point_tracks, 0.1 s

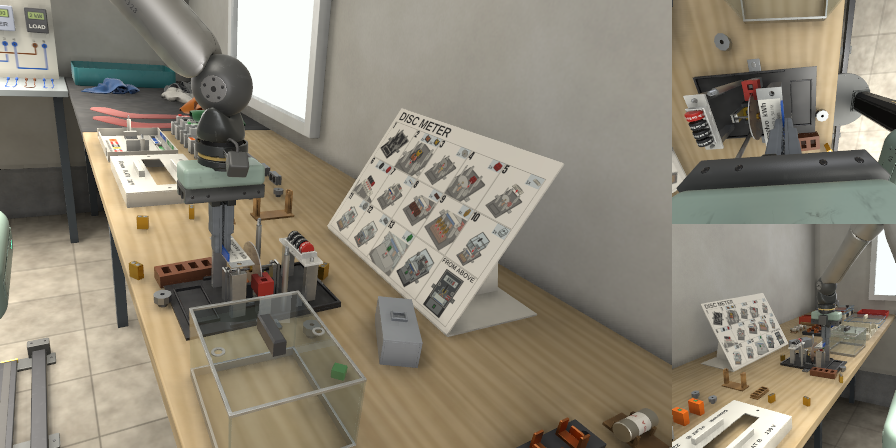R -168 27 705, -10 92 38, -86 11 -49, 2. Base. Camera 414, 10 -92 -38
0: (220.7, 162.3, 0.659)
1: (227.2, 240.7, 0.710)
2: (212.7, 242.6, 0.700)
base: (0.000, 0.000, 0.000)

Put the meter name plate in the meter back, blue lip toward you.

0: (220.5, 166.6, 0.662)
1: (226.7, 244.5, 0.712)
2: (213.0, 246.4, 0.702)
